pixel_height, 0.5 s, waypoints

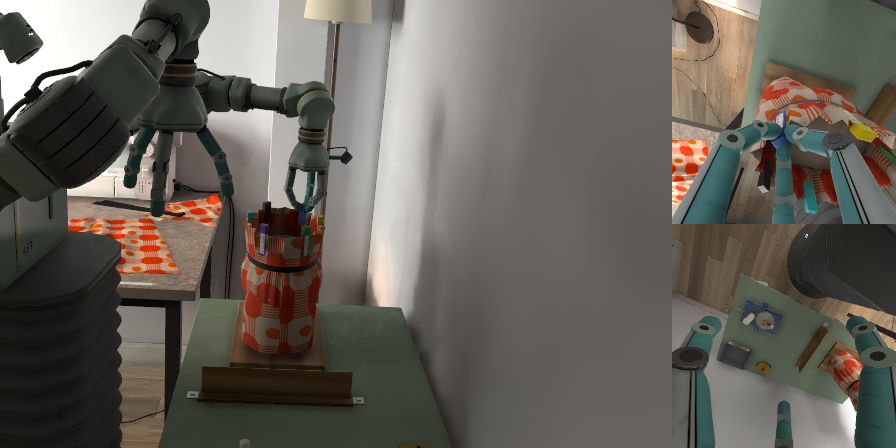R -209 274 977, 0 100 0, 2 0 100, 142, tips 0 -82 147, 71 41 147, -71 41 147. L -34 456 1587, -2 100 1, 77 2 -64, 6, tips 0 9 144, 11 -6 145, -10 -6 145. Base. Camera 751, 2 30 95, 100 -8 0

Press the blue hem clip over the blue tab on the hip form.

R172190477500500500500 L304204297500500501509t500485491i474512482m526512482 B500500500
